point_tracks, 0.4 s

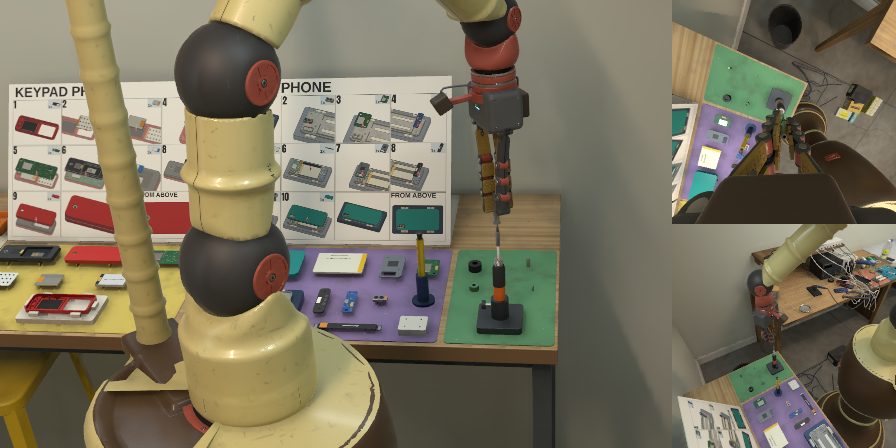R 244 -35 1669, 11 91 40, 25 36 -90, 7. Camera 1021, -10 -87 -49
0: (494.9, 123.3, 1.622)
1: (495.6, 196.3, 1.682)
2: (502.5, 202.7, 1.657)

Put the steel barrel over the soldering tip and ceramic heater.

0: (495.3, 130.9, 1.628)
1: (496.2, 204.2, 1.685)
2: (501.3, 208.9, 1.667)
